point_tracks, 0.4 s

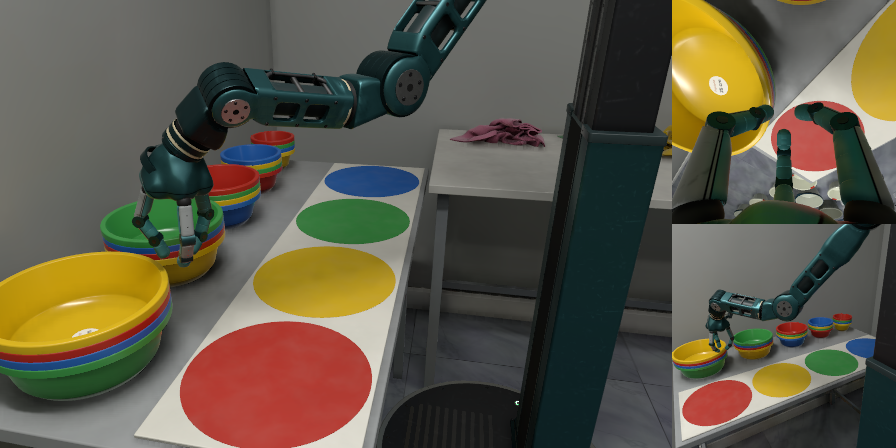R -229 38 783, -8 91 41, 100 9 -1, 29, tips 0 -23 152, 20 12 153, -19 11 152. Base. Camera 495, -1 -91 -40
0: (175.5, 171.3, 0.734)
1: (162.0, 247.5, 0.783)
2: (195.6, 250.6, 0.783)
3: (0.000, -0.023, 0.152)
4: (0.020, 0.012, 0.153)
5: (-0.019, 0.011, 0.152)
base: (0.000, 0.000, 0.000)

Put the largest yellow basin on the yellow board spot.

0: (162.2, 184.7, 0.705)
1: (147.8, 265.2, 0.749)
2: (184.3, 265.4, 0.757)
4: (0.020, 0.011, 0.153)
5: (-0.020, 0.011, 0.152)
